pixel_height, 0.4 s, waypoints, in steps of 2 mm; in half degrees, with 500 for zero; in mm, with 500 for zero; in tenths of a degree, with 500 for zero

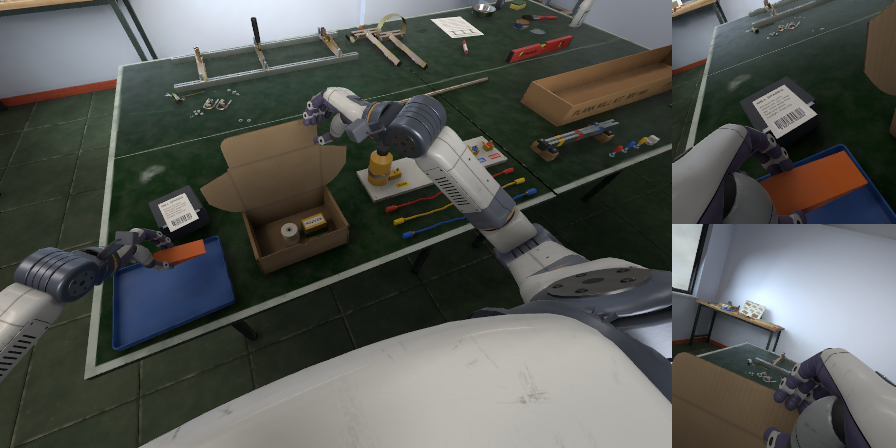R -45 341 476, -60 76 24, -39 -55 74, 25, tips 15 26 124, 21 67 126, 4 67 125, -12 68 122, -27 70 109. L -404 567 304, 32 94 15, 43 0 -90, 40, tips 15 -20 124, 23 -74 125, 7 -74 125, -9 -41 57, -21 -41 52. Base. Camera 1425, 0 82 57, 100 0 0

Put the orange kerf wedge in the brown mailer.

R283115550522511507501t500499500i500500500m500500500r500500500l500500500 L204236445500501499485t501488498i499506499m500507499r499498499l500499498
